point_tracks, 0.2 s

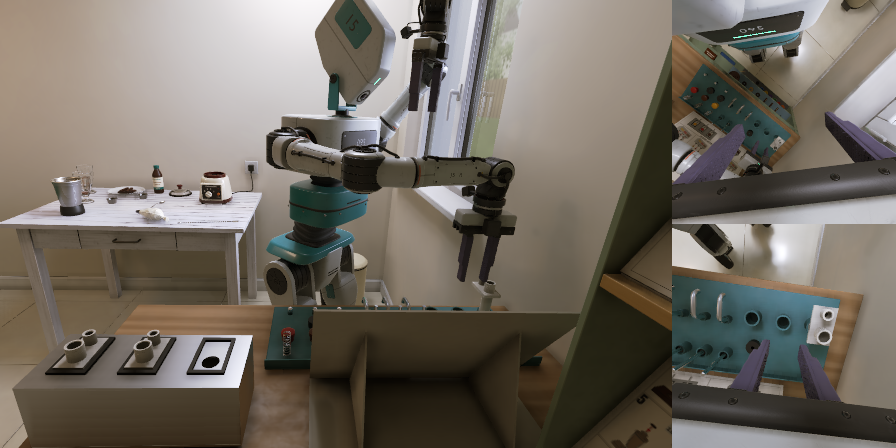R 338 128 850, -6 94 33, 100 4 9, 46. L 246 -330 968, -5 94 33, 58 -24 78, 128. Base. Camera 539, 5 -94 -33
0: (481.5, 229.3, 0.810)
1: (458.7, 274.4, 0.847)
2: (484.3, 275.0, 0.853)
10: (428.3, 59.3, 0.929)
11: (431.9, 106.7, 1.026)
12: (411.5, 105.4, 0.911)
base: (0.000, 0.000, 0.000)

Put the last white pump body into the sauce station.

0: (494.6, 228.3, 0.829)
1: (472.3, 272.7, 0.865)
2: (497.3, 273.1, 0.871)
10: (428.3, 59.3, 0.929)
11: (431.9, 106.8, 1.026)
12: (411.5, 105.4, 0.911)
base: (0.000, 0.000, -0.001)
